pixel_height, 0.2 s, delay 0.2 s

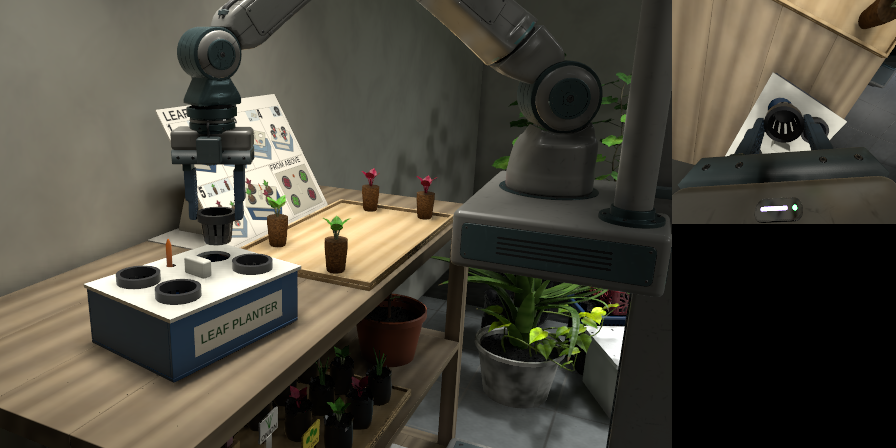R -172 250 914, 1 100 0, 100 -1 1, 55. Base. Camera 404, 0 28 96, 100 -1 0

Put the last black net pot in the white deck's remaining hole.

R211217144500500501498 B500500500
